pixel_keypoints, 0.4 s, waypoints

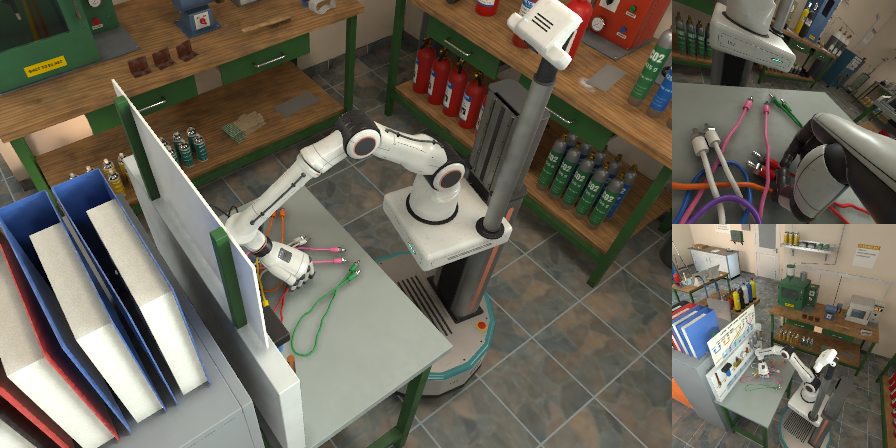R -127 170 1693, 0 56 83, 96 22 -15, 0, tips 25 54 153, 27 73 156, 9 63 90, -14 59 80, -31 59 73. Base. Camera 1409, 1 -64 -77

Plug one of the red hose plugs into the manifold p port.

R452556487451583488460587487t502513494i503487492m500501499r500503499l501500500 B500500500
